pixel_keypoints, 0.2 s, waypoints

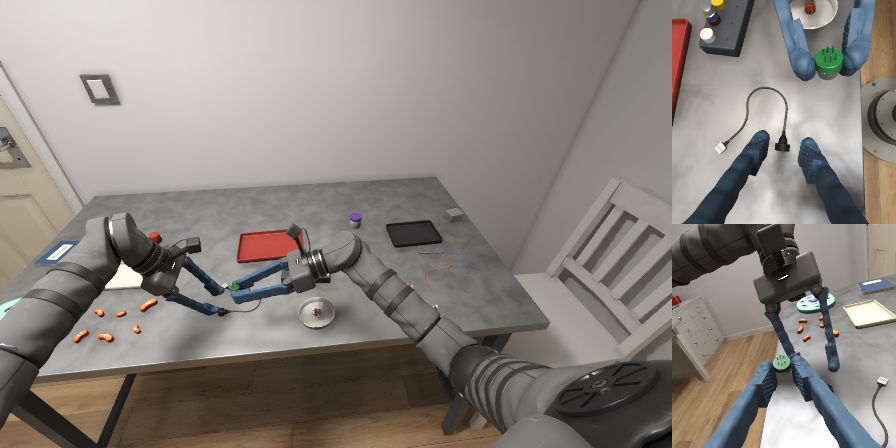R -209 146 670, -94 33 -6, -22 -48 85, 17. L -287 177 722, 45 61 65, 4 72 -70, 34. Camera 641, 0 -80 -60

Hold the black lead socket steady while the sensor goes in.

R458582519403609495404603491 L340574507
